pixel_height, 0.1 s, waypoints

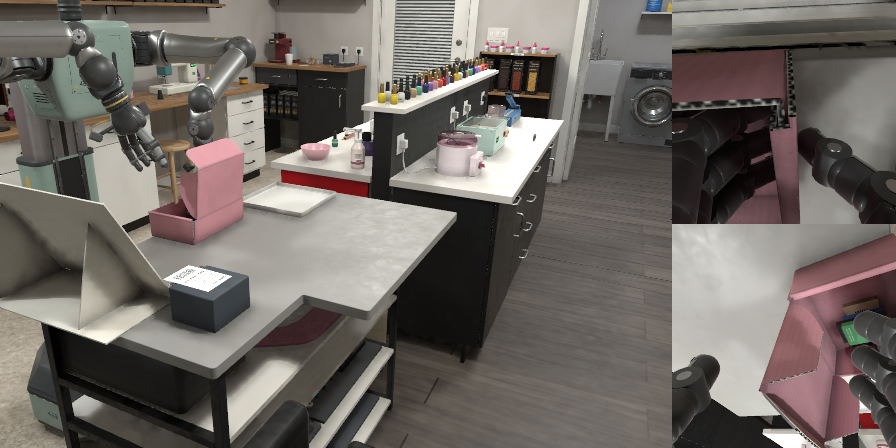R -441 349 1320, 40 91 13, -65 18 74, 85, tips 0 -51 145, 23 51 147, 0 51 147, -23 51 147. L -360 555 1595, 13 99 -8, 55 -1 83, 9, tips 0 16 144, 23 -13 147, 0 -10 146, -23 -7 145. Base. Camera 588, 0 36 93, 100 -1 0

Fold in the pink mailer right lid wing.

R171152253473480506514t500492500i500507500m500507500r500507500 L215199046489485481519t500507501i500491499m500490500r500487502 B500500500
